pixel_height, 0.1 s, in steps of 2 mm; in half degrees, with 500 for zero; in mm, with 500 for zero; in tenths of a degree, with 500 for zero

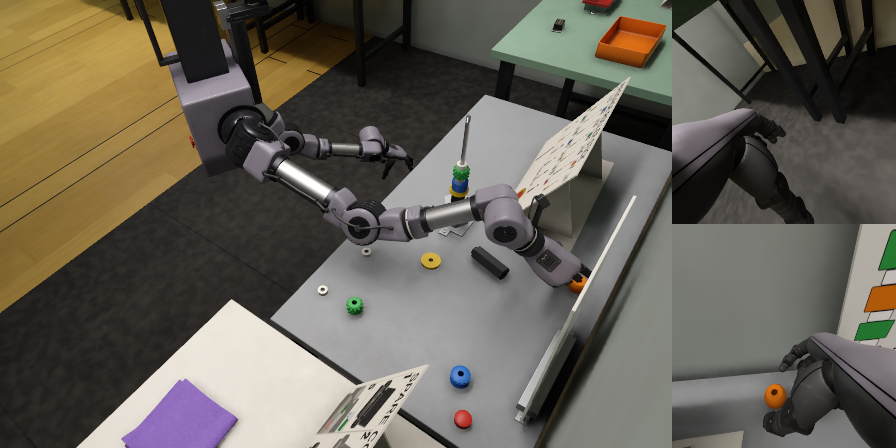R 438 899 674, 50 77 39, 55 7 -83, 38, tips 15 10 125, 24 82 126, 5 43 74, -11 40 66, -27 37 59. L 133 1335 1507, 0 100 0, -93 0 -37, 96, tips 15 12 123, 26 -105 124, 5 -106 125, -16 -106 122, -40 -102 103. Base. Camera 1705, -6 73 68, 100 8 0

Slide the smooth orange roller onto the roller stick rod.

R577275390502518500501t500500500i500500500m500500500r500500500l500500500 L396171185500500500500 B500500500
